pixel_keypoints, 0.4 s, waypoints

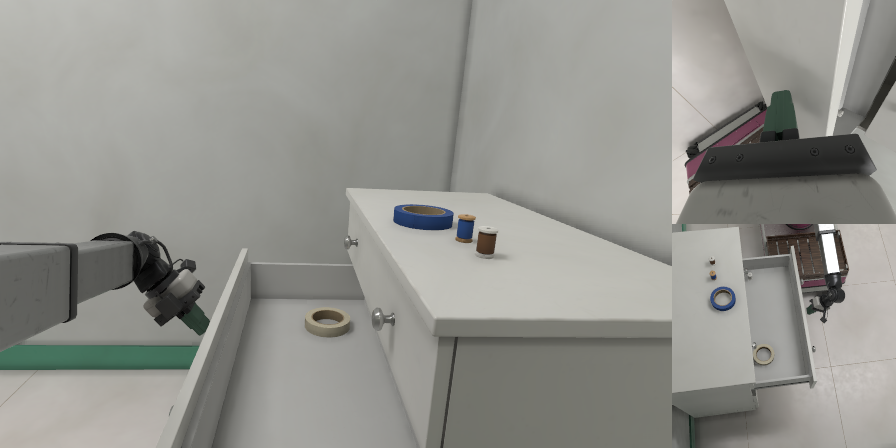R -264 198 823, 60 76 25, 80 -60 -8, 0. Camera 501, 5 -97 -24

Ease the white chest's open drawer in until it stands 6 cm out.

R339582505
